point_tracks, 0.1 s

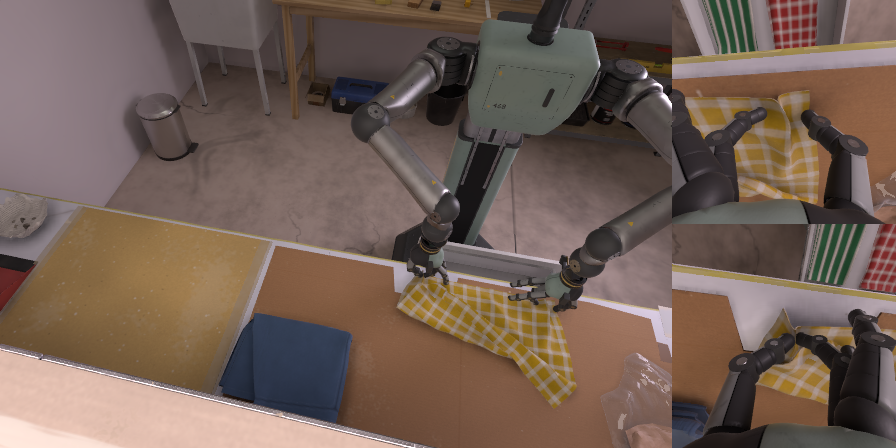R 250 149 1254, -3 61 80, 100 3 2, 0, tips 0 3 142, 23 77 145, 0 20 145, -23 78 145. L 614 234 1218, -2 60 80, 93 29 -20, 39, tips 0 29 145, 23 -103 129, 0 -28 146, -23 -103 129. Base. Camera 1979, 1 -61 -79
0: (426.7, 250.8, 1.159)
1: (415.1, 272.8, 1.254)
2: (421.7, 273.0, 1.255)
3: (0.000, 0.003, 0.142)
4: (0.023, 0.077, 0.145)
5: (0.000, 0.020, 0.145)
6: (-0.023, 0.078, 0.145)
10: (564.9, 283.5, 1.122)
11: (556.7, 306.9, 1.212)
12: (535.5, 300.2, 1.224)
13: (0.000, 0.029, 0.145)
14: (0.023, -0.103, 0.129)
15: (0.000, -0.028, 0.146)
16: (-0.023, -0.103, 0.129)
base: (0.000, 0.000, 0.000)

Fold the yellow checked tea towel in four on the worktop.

0: (426.8, 250.9, 1.159)
1: (415.1, 272.9, 1.254)
2: (421.8, 273.1, 1.254)
3: (0.000, 0.020, 0.131)
4: (0.023, 0.078, 0.145)
5: (0.000, -0.010, 0.131)
10: (564.8, 283.7, 1.123)
11: (555.1, 306.6, 1.214)
12: (536.7, 300.7, 1.224)
13: (0.000, 0.025, 0.145)
15: (0.000, -0.023, 0.146)
16: (-0.023, -0.103, 0.130)
